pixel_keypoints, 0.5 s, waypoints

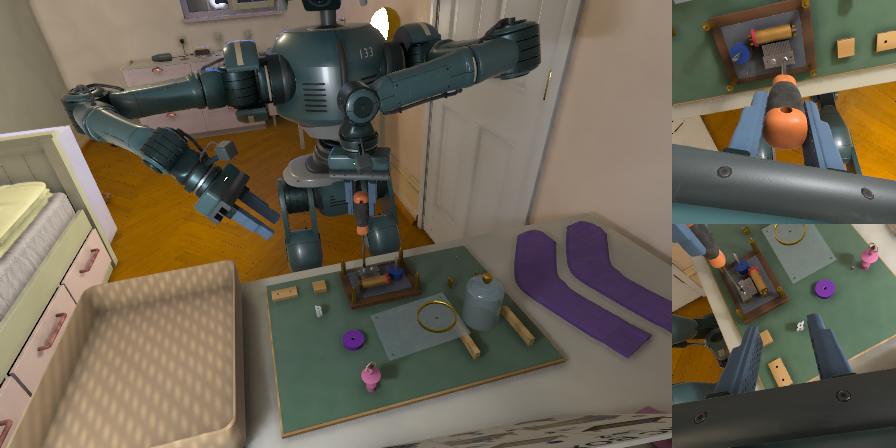R -120 0 674, 76 57 30, -8 55 -83, 41. L 52 -32 748, 7 84 54, -98 -5 20, 30. Base. Camera 590, -7 -84 -55

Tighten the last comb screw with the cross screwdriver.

R377439499437485499430513499 L521390500519477488528472513 B500500500
